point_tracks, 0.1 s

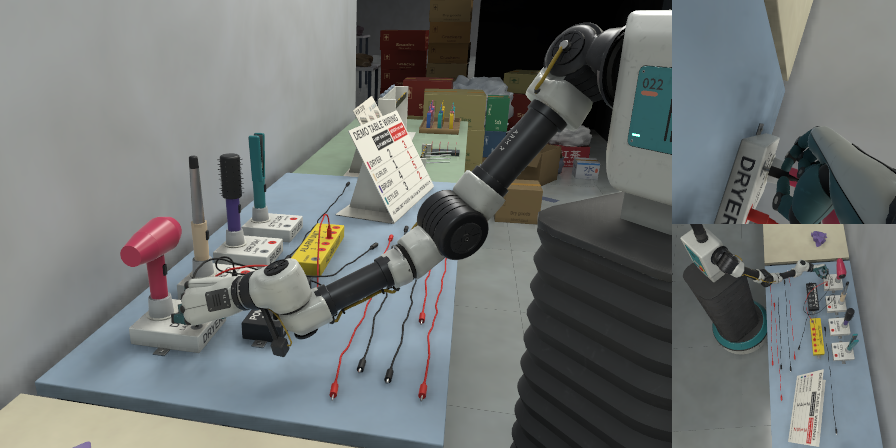R -265 163 1059, -49 17 86, -85 15 -51, 1, tips 16 35 106, 19 55 108, 6 45 62, -10 43 56, -22 42 51. Base. Camera 1379, 0 -94 -34
0: (211.2, 308.4, 0.956)
1: (197.1, 309.6, 1.065)
2: (186.1, 312.1, 1.054)
3: (0.016, 0.035, 0.106)
4: (0.019, 0.055, 0.108)
5: (0.006, 0.045, 0.062)
6: (-0.010, 0.043, 0.056)
7: (-0.022, 0.042, 0.051)
base: (0.000, 0.000, 0.000)

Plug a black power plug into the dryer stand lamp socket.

0: (211.9, 309.8, 0.957)
1: (197.7, 311.0, 1.065)
2: (187.2, 313.5, 1.055)
3: (0.020, 0.052, 0.096)
4: (0.023, 0.039, 0.097)
5: (0.006, 0.044, 0.063)
6: (-0.011, 0.043, 0.056)
7: (-0.021, 0.041, 0.052)
base: (0.000, 0.000, 0.001)
